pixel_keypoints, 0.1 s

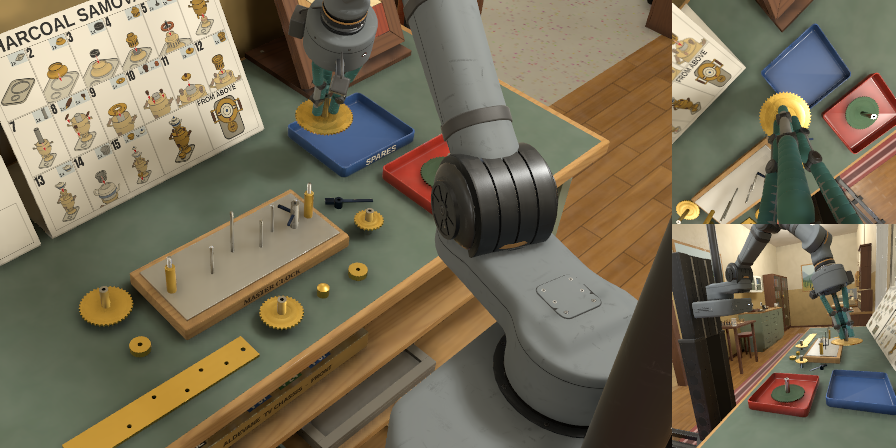R -17 -189 1510, -14 49 86, 72 -54 43, 15. Base. Camera 1017, 5 -74 -67

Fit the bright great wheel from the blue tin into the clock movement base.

R480257469465339471478325470 B500500500
